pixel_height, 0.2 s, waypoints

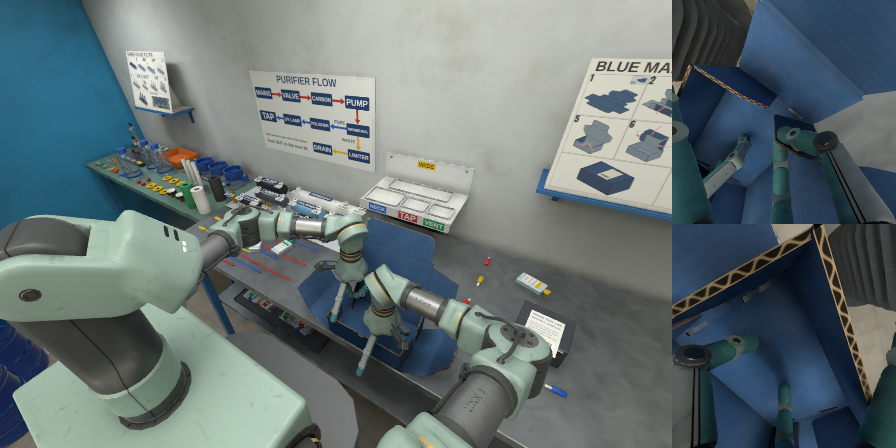R 66 769 484, -2 100 4, -100 -2 7, 122, tips 0 -40 143, 99 58 125, -45 27 147. L -9 714 604, -4 100 -5, -54 2 84, 68, tips 0 0 143, 98 -57 127, -9 -10 141. Base. Camera 784, -5 59 80, 100 8 0

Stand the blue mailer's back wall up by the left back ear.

R382343002495502497497t500500501i500501500m499487501 L349300054507500494505t500485489i500500500m512514490 B500500500
